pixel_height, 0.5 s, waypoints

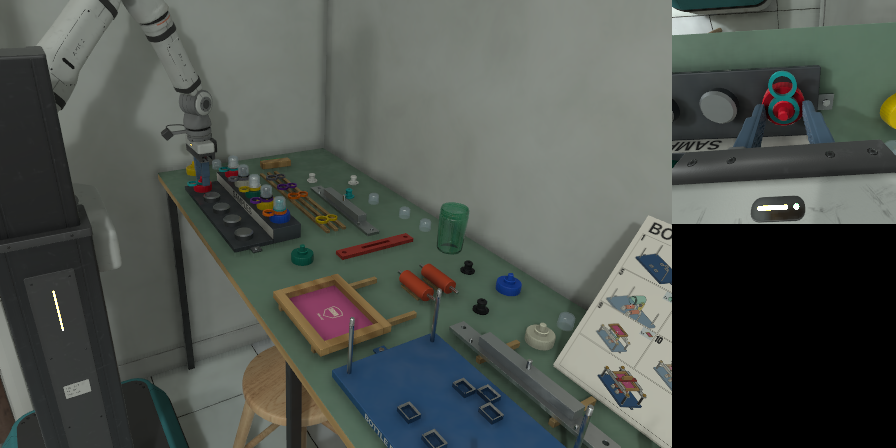R -366 586 1429, 0 100 0, -53 0 85, 43. Base. Camera 631, 2 45 89, 100 -3 0

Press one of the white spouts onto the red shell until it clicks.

R207162092498524504495 B500500500
